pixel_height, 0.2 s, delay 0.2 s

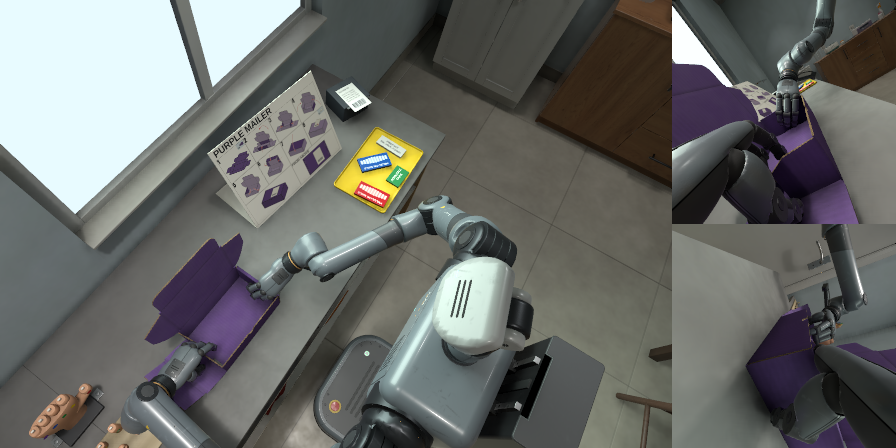R -145 1211 374, -55 82 13, -49 -20 -85, 5, tips 17 35 123, 24 56 124, 6 57 123, -14 58 121. L -273 1191 177, 22 93 29, -35 36 -87, 25, tips 17 -18 123, 26 -75 125, 6 -44 75, -13 -40 67. Camera 1232, 6 90 44, 100 -6 0

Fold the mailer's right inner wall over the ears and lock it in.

R261289002504500503495t501514495i499493498m500499499r500497499 L196355112496506505501t500501501i500500500m500500499r500500500
